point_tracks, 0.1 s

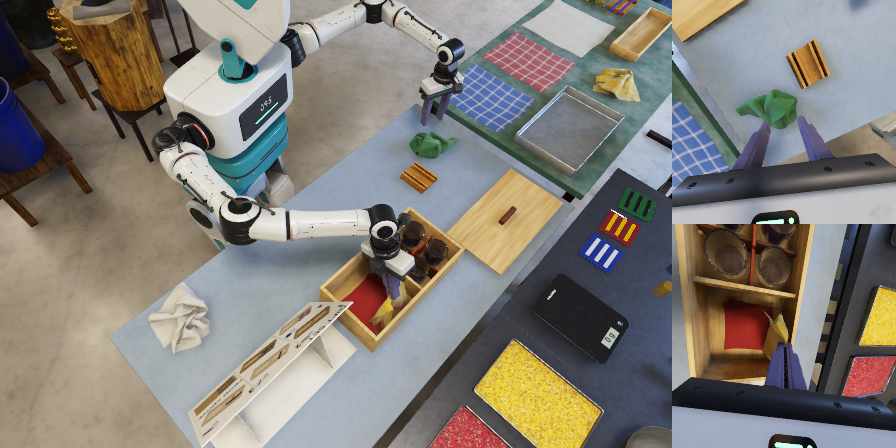R 147 177 1139, 18 70 69, 68 41 -60, 3. L 324 -356 1497, -3 55 84, -90 35 -26, 52. Base. Camera 1211, 4 -54 -84
0: (387.4, 261.7, 1.057)
1: (388.9, 289.5, 1.146)
2: (395.5, 294.0, 1.133)
10: (439.0, 89.2, 1.396)
11: (421.8, 120.7, 1.487)
12: (439.8, 114.6, 1.506)
base: (0.000, 0.000, 0.000)

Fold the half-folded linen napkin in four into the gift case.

0: (387.1, 262.0, 1.058)
1: (388.9, 290.0, 1.147)
2: (394.9, 293.9, 1.135)
10: (439.0, 89.3, 1.396)
11: (421.8, 120.8, 1.487)
12: (439.8, 114.6, 1.506)
